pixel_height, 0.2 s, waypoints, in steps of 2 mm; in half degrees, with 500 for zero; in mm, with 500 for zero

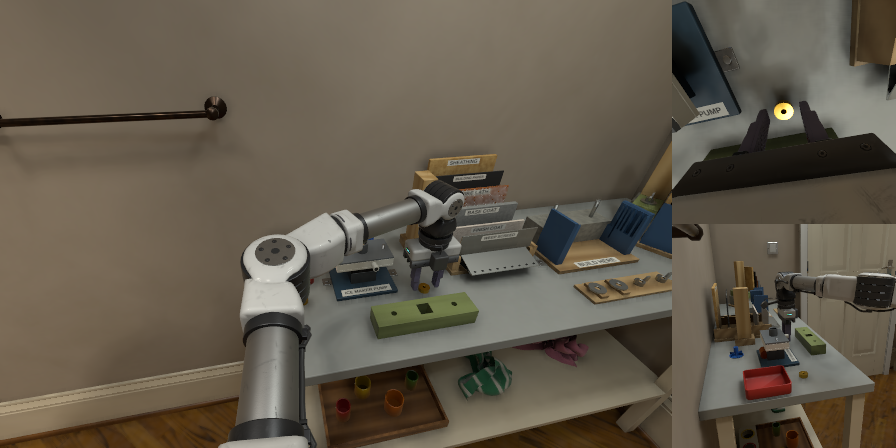R 212 513 546, 1 100 2, 98 -1 20, 43. Camera 1341, 0 54 84, 100 0 0

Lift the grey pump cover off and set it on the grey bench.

R410260451531513500503
